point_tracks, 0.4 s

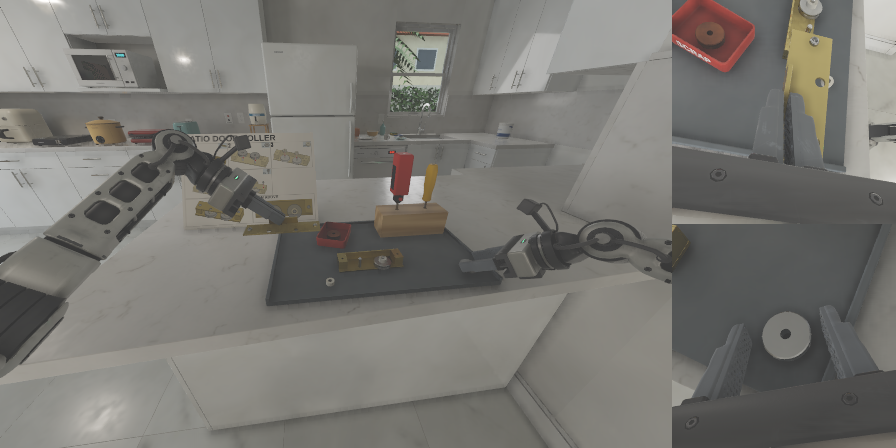R 311 84 510, -50 27 82, 77 -30 56, 56. L -122 -14 471, 76 52 39, 13 47 -87, 4. Base. Camera 349, 0 -88 -47
0: (537.4, 250.8, 0.411)
1: (464.5, 266.6, 0.488)
2: (478.8, 253.5, 0.531)
10: (222.5, 182.3, 0.425)
11: (276.3, 218.7, 0.461)
12: (277.4, 213.8, 0.482)
base: (0.000, 0.000, 0.000)

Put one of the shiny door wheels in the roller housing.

0: (536.3, 253.1, 0.413)
1: (463.8, 268.4, 0.490)
2: (478.2, 255.2, 0.533)
10: (222.3, 182.1, 0.424)
11: (276.3, 218.1, 0.462)
12: (277.3, 213.9, 0.480)
